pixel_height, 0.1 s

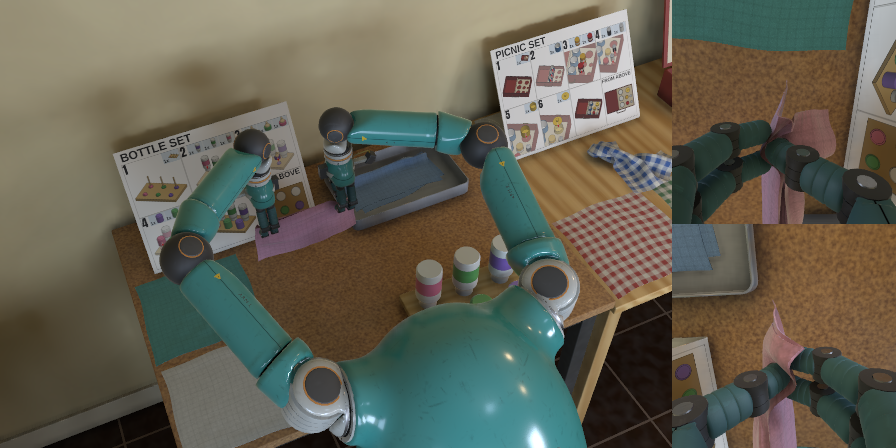R -57 1242 1228, 0 100 4, 39 4 -92, 0, tips 0 -5 140, 12 7 144, -12 5 145. L -228 1241 1170, -2 100 4, -37 -4 93, 0, tips 0 -3 141, 12 -16 145, -12 -15 145. Base. Camera 1405, -4 73 68, 100 6 0

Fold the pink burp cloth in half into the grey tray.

R347192171508500504500t500520488i500483492m500478488 L270213172508500503500t500478484i500521491m500521490 B500500500
